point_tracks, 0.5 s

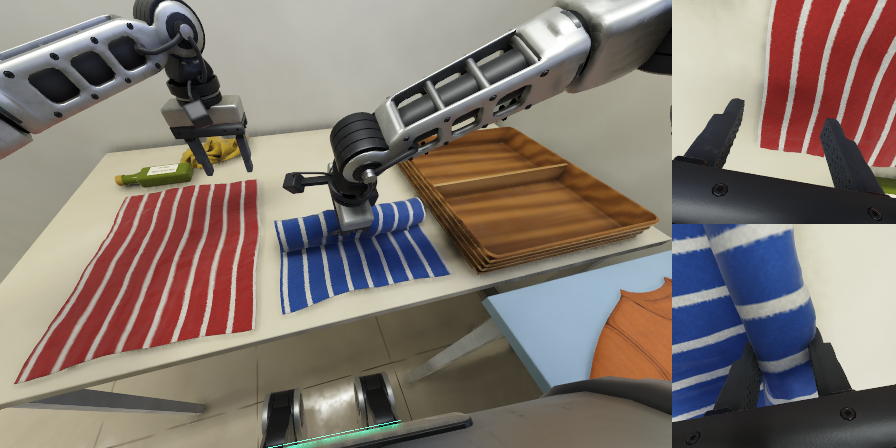R 13 -6 452, -7 39 92, -23 -90 36, 36. L -213 -114 444, 0 66 75, -99 12 -11, 66. Base. Head -9 49. Camera 390, 0 -66 -75
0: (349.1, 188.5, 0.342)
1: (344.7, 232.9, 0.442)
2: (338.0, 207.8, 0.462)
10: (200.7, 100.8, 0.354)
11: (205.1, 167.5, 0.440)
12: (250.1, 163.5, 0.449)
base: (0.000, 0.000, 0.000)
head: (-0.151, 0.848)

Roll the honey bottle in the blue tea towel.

0: (354.3, 210.2, 0.336)
1: (343.6, 231.6, 0.452)
2: (339.0, 209.1, 0.456)
